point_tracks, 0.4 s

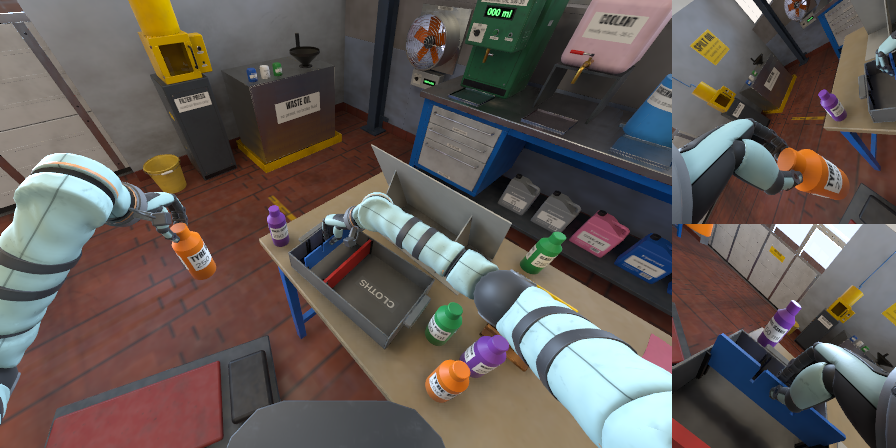R -17 46 728, -17 71 69, -72 -57 41, 0, tips 13 33 103, 17 43 105, 3 43 105. L -309 14 499, 0 69 72, 9 72 -69, 21, tips 12 -23 104, 17 -58 105, 3 -55 104. Base. Head 0 45. Camera 1503, 0 -69 -72
0: (336.3, 207.9, 0.645)
1: (331.4, 241.4, 0.724)
2: (326.5, 237.2, 0.732)
3: (0.013, 0.033, 0.103)
4: (0.017, 0.043, 0.105)
5: (0.003, 0.043, 0.105)
10: (144.0, 180.2, 0.412)
11: (173.5, 238.0, 0.485)
12: (180.5, 222.4, 0.513)
13: (0.012, -0.023, 0.104)
14: (0.017, -0.058, 0.105)
15: (0.003, -0.055, 0.104)
base: (0.000, 0.000, 0.000)
head: (0.002, 0.785)

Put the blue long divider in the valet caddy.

0: (336.7, 210.9, 0.652)
1: (331.8, 243.8, 0.731)
2: (326.9, 239.6, 0.739)
3: (0.018, 0.065, 0.084)
4: (0.016, 0.019, 0.089)
5: (0.004, 0.031, 0.098)
10: (144.1, 179.7, 0.412)
11: (174.8, 234.7, 0.490)
12: (179.3, 224.8, 0.508)
13: (0.015, -0.045, 0.098)
14: (0.017, -0.040, 0.099)
15: (0.004, -0.051, 0.103)
